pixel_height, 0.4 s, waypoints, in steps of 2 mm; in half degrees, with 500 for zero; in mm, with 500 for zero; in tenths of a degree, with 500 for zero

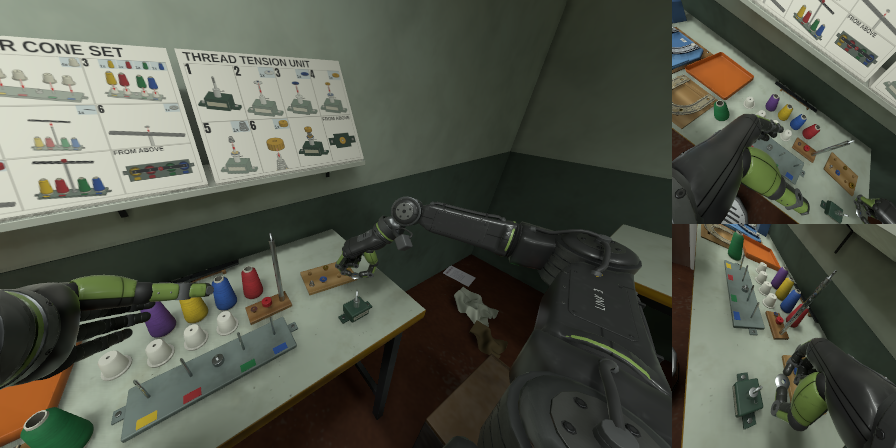R 50 424 446, -5 100 -6, -99 -4 14, 8, tips 18 30 107, 18 62 109, 6 43 69, -10 41 61, -21 40 55. L -207 216 198, 43 58 69, 90 -36 -25, 96, tips 15 12 123, 21 -106 124, 4 -106 125, -13 -107 122, -28 -104 102. Base. Camera 1322, 0 50 86, 100 0 0

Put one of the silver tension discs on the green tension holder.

R356284445499496500497t500502499i500496499m500500500r500500500l500500500 L169292553500500500500
